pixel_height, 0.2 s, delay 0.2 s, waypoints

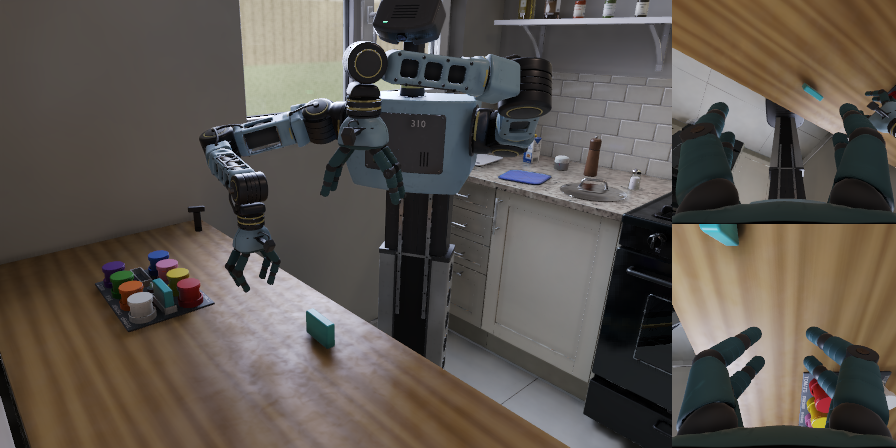R -191 540 1070, -1 100 0, -80 -1 -60, 45, tips 19 -31 131, 19 31 131, -19 31 131, -19 -31 131. L 48 271 890, 0 100 0, -93 0 37, 112, tips 19 66 131, 19 -66 131, -19 -66 131, -19 66 131. Base. Camera 648, 0 35 94, 100 0 0

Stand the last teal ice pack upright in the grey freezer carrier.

R294293102499494501501t500500500i500500500m500500500r500500500 L362189378500500500500 B500500500
